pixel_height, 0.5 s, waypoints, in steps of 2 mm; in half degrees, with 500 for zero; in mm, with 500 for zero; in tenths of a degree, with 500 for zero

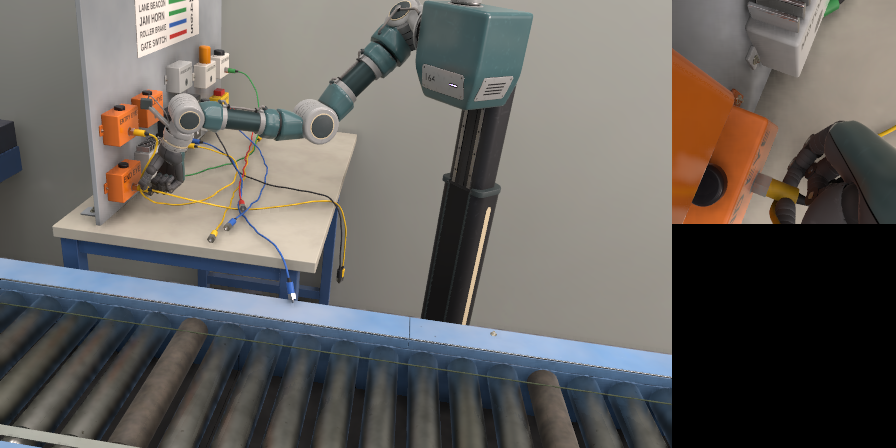R -404 578 1290, -49 69 -53, 6 64 77, 0, tips 17 38 104, 18 61 107, 6 45 63, -10 43 56, -22 42 51. Base. Camera 1486, 4 43 90, 100 -9 0

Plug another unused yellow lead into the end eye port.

R139191455500500500500t506526479i508468476m500500500r500500501l501499500 B500500500
